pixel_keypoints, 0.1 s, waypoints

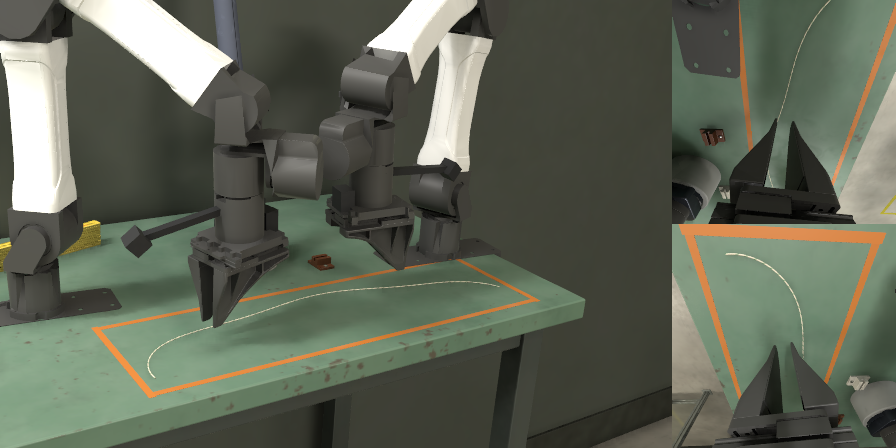R -145 106 1040, -3 92 39, -72 -29 63, 18. L 83 48 1214, -2 93 36, 41 33 -85, 18. Camera 1305, 6 -94 -33

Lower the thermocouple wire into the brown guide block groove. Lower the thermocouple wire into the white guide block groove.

R375491507387639507368622507 L561428500564560500552544501
